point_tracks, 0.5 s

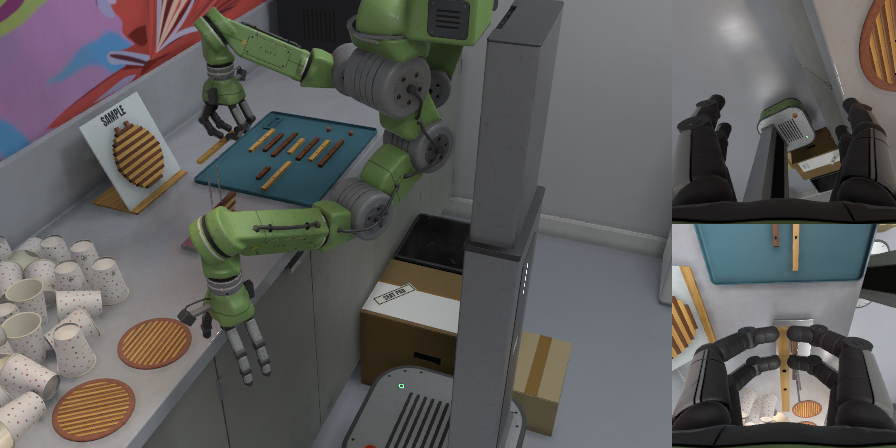R -247 -203 1647, 3 83 56, 92 20 -35, 6, tips 18 -12 130, 18 11 130, -18 11 131, -18 -12 131. L -181 226 1276, 3 83 56, -60 -44 67, 126, tips 18 74 147, 18 -74 147, -18 -74 147, -18 74 147. Base. Camera 940, -3 -83 -56
0: (222.1, 87.1, 1.579)
1: (223.5, 134.6, 1.651)
2: (233.4, 136.4, 1.642)
3: (0.018, -0.012, 0.130)
4: (0.018, 0.011, 0.130)
5: (-0.018, 0.011, 0.131)
6: (-0.018, -0.012, 0.131)
10: (226.5, 297.8, 1.209)
11: (214.7, 327.3, 1.325)
12: (255.5, 372.5, 1.227)
13: (0.018, 0.074, 0.147)
14: (0.018, -0.074, 0.147)
15: (-0.018, -0.074, 0.147)
16: (-0.018, 0.074, 0.147)
base: (0.000, 0.000, 0.000)

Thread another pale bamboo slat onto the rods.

0: (225.2, 98.9, 1.525)
1: (227.3, 147.8, 1.596)
2: (235.0, 149.3, 1.589)
3: (0.018, -0.002, 0.124)
4: (0.018, -0.006, 0.119)
5: (-0.018, -0.007, 0.119)
6: (-0.018, 0.007, 0.119)
10: (227.0, 297.8, 1.208)
11: (215.0, 327.3, 1.325)
12: (255.9, 372.6, 1.226)
